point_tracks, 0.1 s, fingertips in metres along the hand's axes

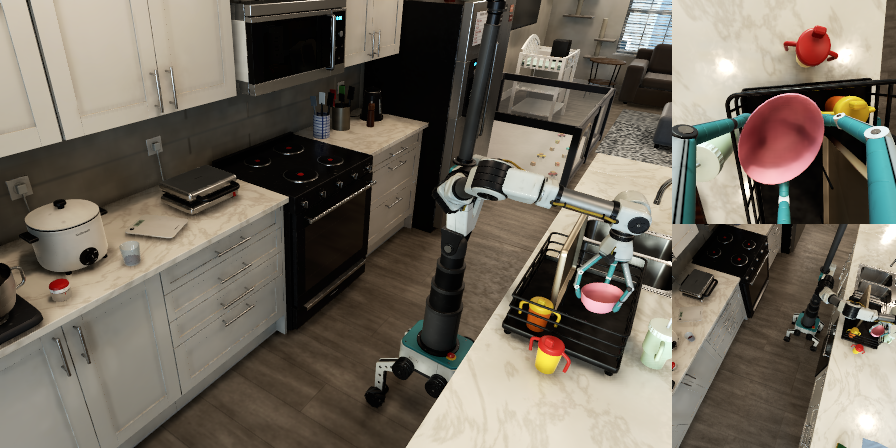R 767 212 1402, -2 87 49, -35 -46 82, 95, tips 0 -55 200, 46 27 200, -46 27 200. Base. Camera 1051, 3 -88 -48
0: (610.9, 261.3, 1.344)
1: (614.8, 307.7, 1.355)
2: (583.5, 284.6, 1.449)
3 thumb: (0.000, -0.055, 0.200)
4 index: (0.046, 0.027, 0.200)
5 middle: (-0.046, 0.027, 0.200)
base: (0.000, 0.000, 0.000)

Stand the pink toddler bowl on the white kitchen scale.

0: (598.2, 263.0, 1.307)
1: (601.5, 310.5, 1.320)
2: (571.9, 287.0, 1.412)
3 thumb: (0.000, -0.053, 0.200)
4 index: (0.044, 0.027, 0.200)
5 middle: (-0.044, 0.026, 0.200)
